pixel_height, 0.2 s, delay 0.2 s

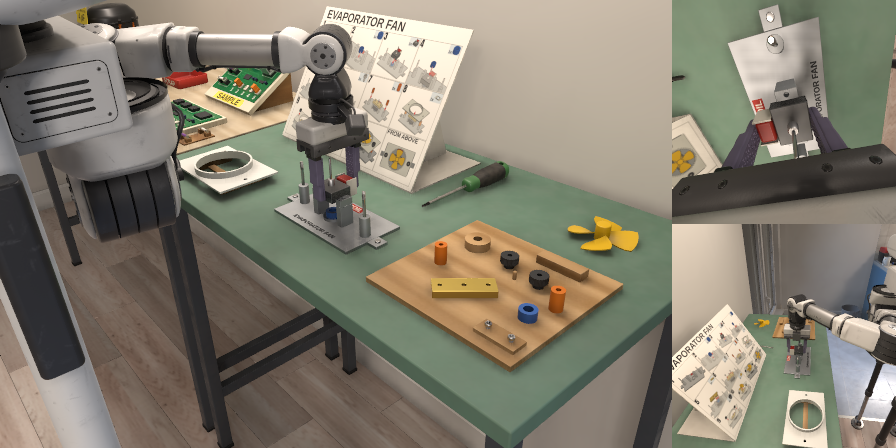R -24 431 911, 0 100 0, -79 0 -62, 59. Base. Camera 483, -3 48 88, 100 6 0

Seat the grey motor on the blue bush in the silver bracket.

R336190043500500500492
